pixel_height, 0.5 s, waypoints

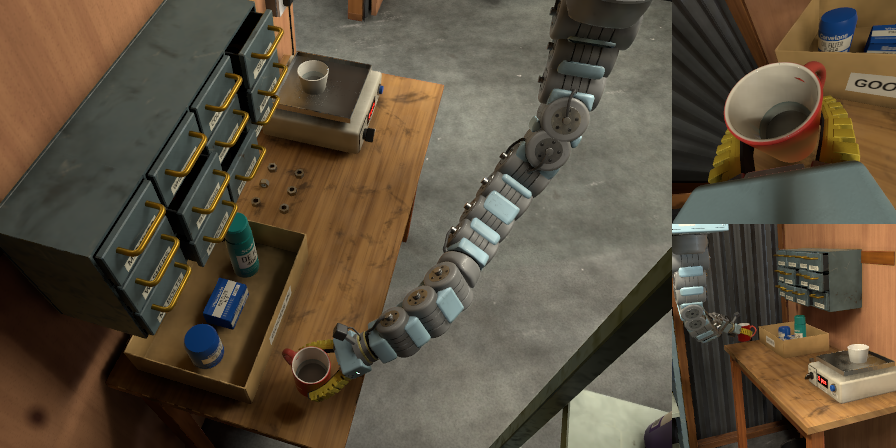R -68 1136 405, -85 47 -23, -27 0 96, 73. Base. Camera 1222, 0 82 57, 100 1 0

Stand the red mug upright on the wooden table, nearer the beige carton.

R307381046500500500486 B500500500
